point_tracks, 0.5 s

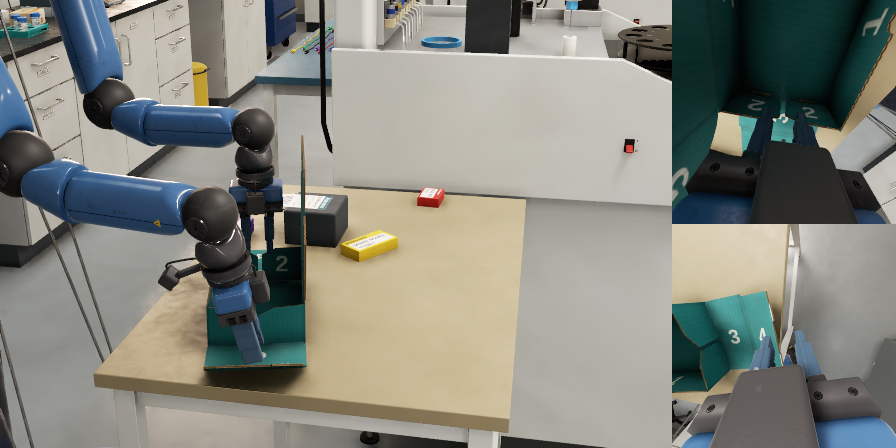R -121 177 1351, 21 85 48, 5 48 -87, 30. L -143 40 1729, 1 93 37, -100 3 -4, 30. Base. Camera 746, -1 -93 -37
0: (229.6, 277.0, 1.293)
1: (251.8, 335.1, 1.373)
2: (251.0, 355.8, 1.329)
10: (254.8, 183.2, 1.685)
11: (244.1, 245.0, 1.728)
12: (271.1, 244.2, 1.730)
base: (0.000, 0.000, 0.000)

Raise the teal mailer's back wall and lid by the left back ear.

0: (232.7, 289.1, 1.283)
1: (253.5, 347.1, 1.363)
2: (252.6, 368.4, 1.319)
10: (256.1, 188.3, 1.690)
11: (245.0, 249.8, 1.733)
12: (272.5, 249.0, 1.735)
